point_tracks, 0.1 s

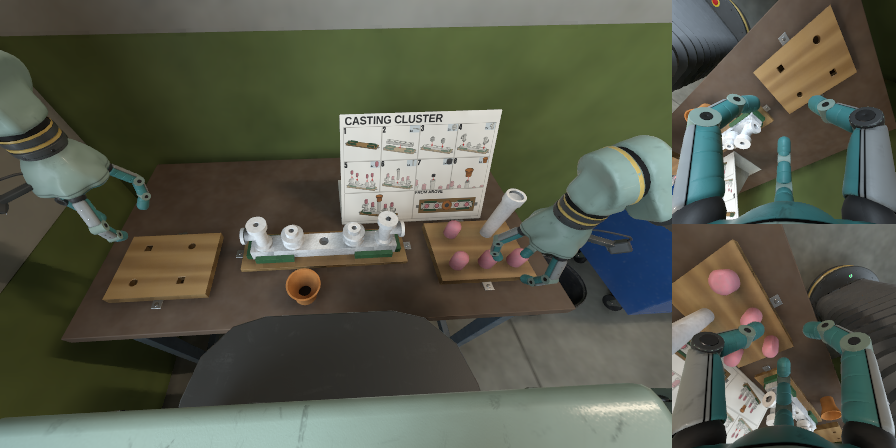R 370 77 519, -1 60 80, -80 48 -37, 51, tips 0 -34 147, 29 17 147, -29 17 147. L -388 -12 457, 0 60 80, -100 -5 4, 63, tips 0 40 146, 34 -19 146, -34 -20 146. Base. Head -3 53. Camera 612, 0 -60 -80
0: (558.6, 225.9, 0.423)
1: (526.0, 251.8, 0.532)
2: (507.2, 270.4, 0.505)
3: (0.000, -0.034, 0.147)
4: (0.029, 0.017, 0.147)
5: (-0.029, 0.017, 0.147)
10: (61.5, 163.8, 0.361)
11: (96.6, 215.3, 0.459)
12: (141.1, 217.8, 0.455)
13: (0.000, 0.040, 0.146)
14: (0.034, -0.019, 0.146)
15: (-0.034, -0.020, 0.146)
base: (0.000, 0.000, 0.000)
head: (-0.046, 0.922)

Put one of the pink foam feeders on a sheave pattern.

0: (511.5, 214.9, 0.469)
1: (487.9, 238.8, 0.581)
2: (475.1, 259.8, 0.549)
3: (0.000, -0.035, 0.147)
10: (61.5, 164.0, 0.362)
11: (96.7, 215.4, 0.459)
12: (141.0, 217.8, 0.456)
15: (-0.034, -0.019, 0.146)
head: (-0.045, 0.923)
